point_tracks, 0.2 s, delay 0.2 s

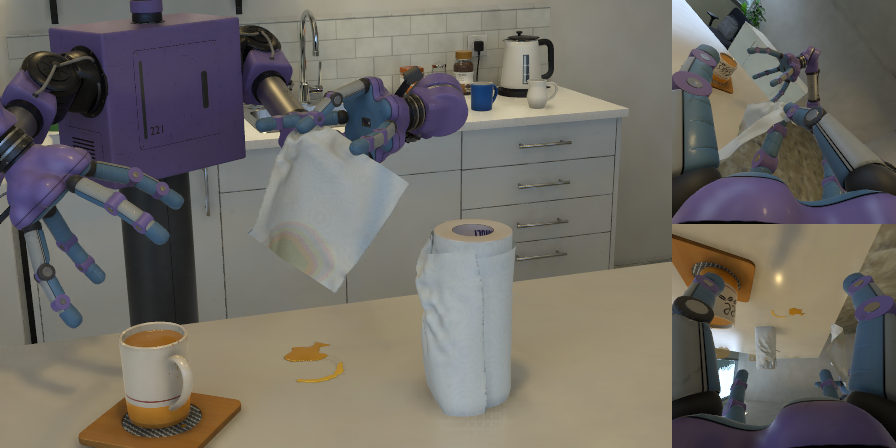R -278 40 1378, 69 69 23, 49 -68 54, 195, tips 0 -110 179, 110 0 179, 0 109 179, -110 0 179. L -40 -132 1569, -78 24 -58, -6 -95 -31, 0, tips 0 13 183, 115 0 177, 3 -1 180, -116 0 177. Camera 1633, -2 -96 -29
0: (53.7, 190.1, 1.350)
1: (70.9, 313.1, 1.319)
2: (170.1, 198.7, 1.436)
3: (0.000, -0.110, 0.179)
4: (0.110, 0.000, 0.179)
5: (0.000, 0.109, 0.179)
6: (-0.110, 0.000, 0.179)
10: (369.6, 119.9, 1.639)
11: (307.9, 127.7, 1.566)
12: (308.8, 140.8, 1.572)
13: (0.000, 0.013, 0.183)
14: (0.115, 0.000, 0.177)
15: (0.003, -0.001, 0.180)
16: (-0.116, 0.000, 0.177)

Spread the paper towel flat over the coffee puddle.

0: (53.8, 190.1, 1.350)
1: (70.9, 313.0, 1.319)
2: (170.1, 198.8, 1.436)
4: (0.110, -0.001, 0.179)
6: (-0.109, 0.000, 0.179)
10: (367.2, 114.7, 1.641)
11: (304.6, 122.0, 1.570)
12: (305.4, 135.1, 1.577)
13: (0.000, -0.025, 0.155)
14: (0.116, 0.000, 0.176)
15: (0.000, 0.043, 0.143)
